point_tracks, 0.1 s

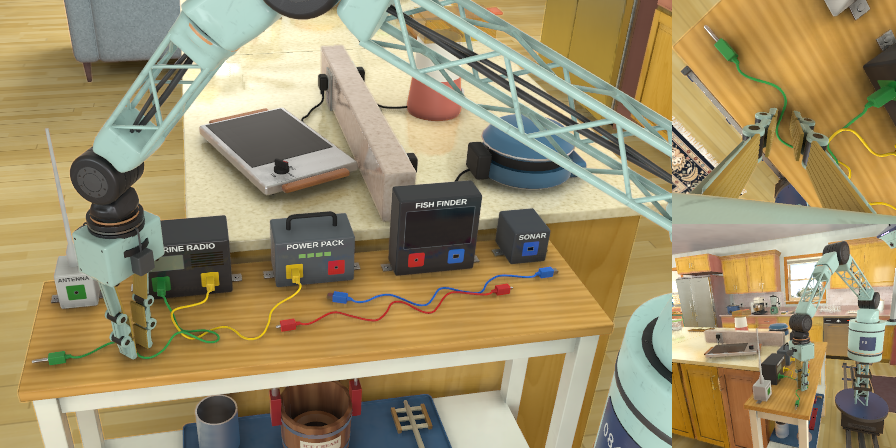R -356 204 1350, -2 85 52, 56 -43 71, 24. Base. Camera 916, 1 -85 -53
0: (125.2, 283.5, 1.287)
1: (124.6, 345.1, 1.334)
2: (143.0, 331.9, 1.365)
base: (0.000, 0.000, 0.000)

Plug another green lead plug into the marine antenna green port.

0: (125.0, 282.3, 1.285)
1: (124.5, 344.0, 1.333)
2: (142.8, 330.8, 1.364)
